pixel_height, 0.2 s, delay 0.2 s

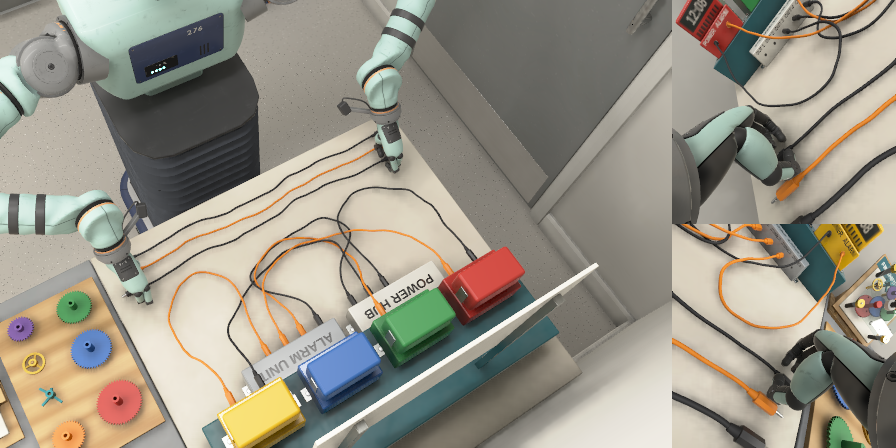R -279 1284 429, -2 100 3, 50 4 -87, 7, tips 15 25 90, 15 53 92, 6 37 62. L 208 1286 737, -2 100 3, -50 -4 86, 7, tips 15 -26 90, 15 -53 91, 6 -37 62. Base. Camera 1290, 7 91 41, 100 -8 0

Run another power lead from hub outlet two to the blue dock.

R142290000500500500501t500500500i500500500m499500499 L383161000500500500501t500500500i499500500m500501500 B500500500
